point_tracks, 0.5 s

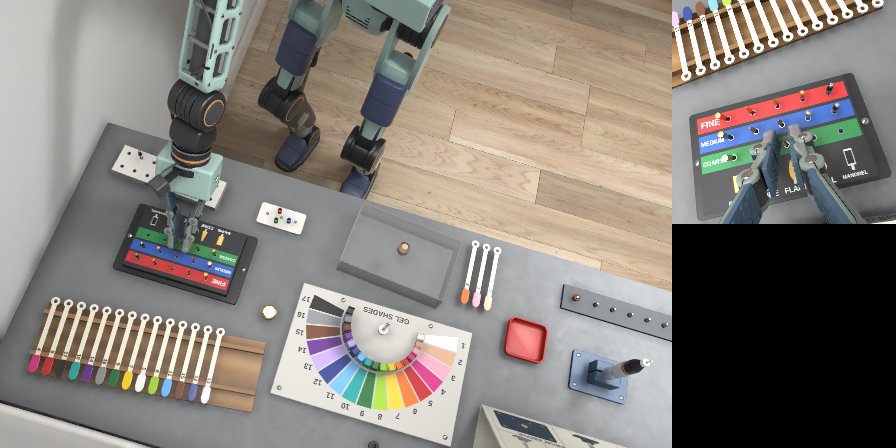R -280 26 1153, -24 75 62, -96 -29 -2, 13. Base. Camera 1161, 11 -37 -92
0: (186.0, 184.8, 1.079)
1: (188.4, 240.0, 1.153)
2: (170.8, 234.6, 1.152)
base: (0.000, 0.000, 0.000)

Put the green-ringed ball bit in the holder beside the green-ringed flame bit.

0: (184.4, 158.9, 1.052)
1: (186.8, 217.2, 1.125)
2: (168.9, 211.5, 1.125)
